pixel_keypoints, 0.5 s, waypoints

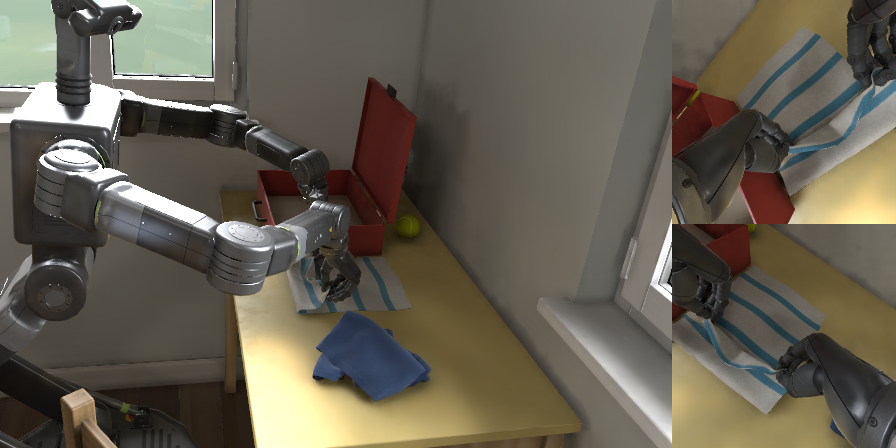R -22 143 1484, -47 73 50, 84 19 51, 0, tips 16 47 122, 22 57 126, 5 53 124, -12 51 122, -28 53 110. L -56 72 1631, -46 82 34, -88 -37 -29, 0, tips 15 -54 119, 22 -59 127, 3 -55 126, -13 -49 122, -27 -51 109. Base. Camera 818, 8 -90 -43

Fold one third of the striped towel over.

R522550509490604508498606508t505533479i497476488m500492496r500500500l500500500 L505495509478551508485556508t505475483i497528487m501512493r500499500
